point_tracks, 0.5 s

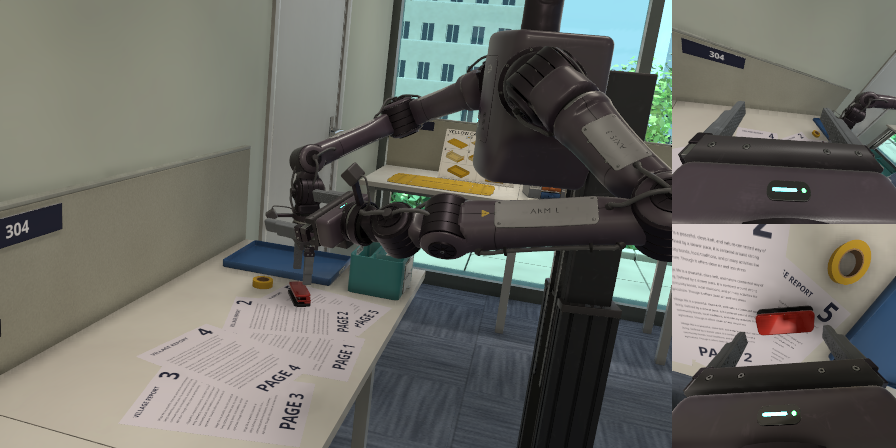R -85 120 1621, -9 97 25, -25 -26 93, 110. L -66 -23 1086, -76 -16 63, 63 -42 66, 110. Base. Camera 602, 9 -96 -25
0: (304.7, 224.7, 1.592)
1: (306.5, 279.6, 1.560)
2: (296.2, 262.6, 1.682)
10: (351.4, 220.1, 1.011)
11: (320.7, 194.1, 1.129)
12: (269.3, 225.5, 1.044)
base: (0.000, 0.000, 0.000)

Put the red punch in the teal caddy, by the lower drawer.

0: (303.4, 241.6, 1.605)
1: (305.2, 296.3, 1.574)
2: (295.0, 278.2, 1.695)
10: (351.5, 220.1, 1.011)
11: (320.8, 194.1, 1.129)
12: (269.3, 225.4, 1.044)
